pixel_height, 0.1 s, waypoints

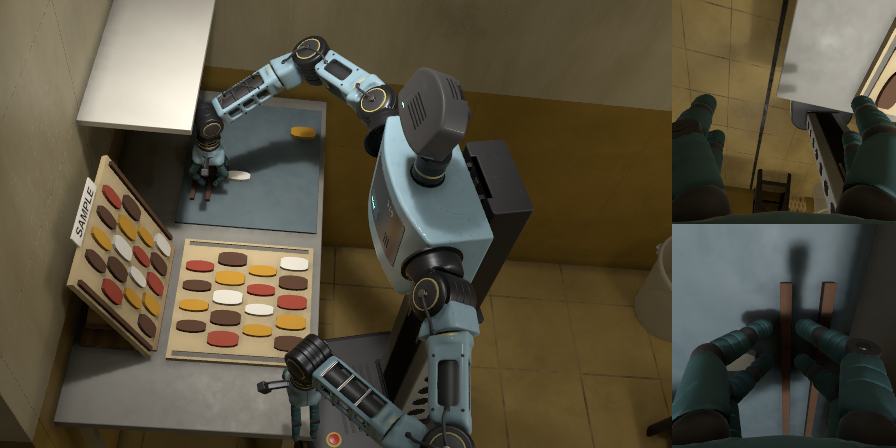R -168 1574 1270, 0 100 0, -100 0 2, 19, tips 19 -17 131, 19 18 131, -19 18 131, -19 -18 131. L 88 1457 588, 0 100 0, -20 0 98, 112, tips 19 66 131, 19 -66 131, -19 -66 131, -19 66 131. Base. Camera 1628, 9 81 58, 99 -11 0

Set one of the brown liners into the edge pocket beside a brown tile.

R209174055500498500499t500500500i500500500m500500500r500500500 L298403171500500499500 B500500500
